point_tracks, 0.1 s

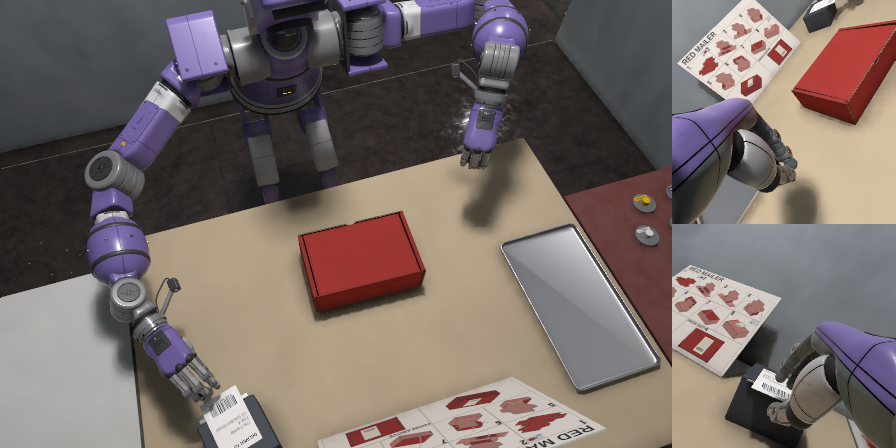R -242 300 984, 57 72 40, 38 21 -90, 25, tips 15 27 125, 21 67 125, 4 67 125, -12 67 122. L 293 -143 1150, 2 52 86, 22 -84 50, 0, tips 15 -41 124, 22 -51 126, 4 -49 125, -12 -51 122. Base. Camera 1889, -2 -52 -86
0: (165.0, 340.2, 0.936)
1: (207.0, 373.9, 1.005)
2: (210.7, 385.2, 0.964)
3: (0.015, 0.027, 0.125)
4: (0.021, 0.067, 0.125)
5: (0.004, 0.067, 0.125)
6: (-0.012, 0.067, 0.122)
10: (477.7, 122.6, 1.047)
11: (466.5, 155.9, 1.155)
12: (465.6, 162.8, 1.145)
13: (0.015, -0.041, 0.124)
14: (0.022, -0.051, 0.126)
15: (0.004, -0.049, 0.125)
16: (-0.012, -0.051, 0.122)
base: (0.000, 0.000, 0.000)

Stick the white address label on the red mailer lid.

0: (172.2, 352.6, 0.939)
1: (213.5, 385.6, 1.007)
2: (217.5, 397.3, 0.967)
4: (0.021, 0.066, 0.126)
10: (477.7, 122.7, 1.048)
11: (466.5, 155.9, 1.156)
12: (465.6, 162.8, 1.146)
13: (0.016, -0.045, 0.123)
14: (0.021, -0.048, 0.124)
16: (-0.012, -0.052, 0.122)
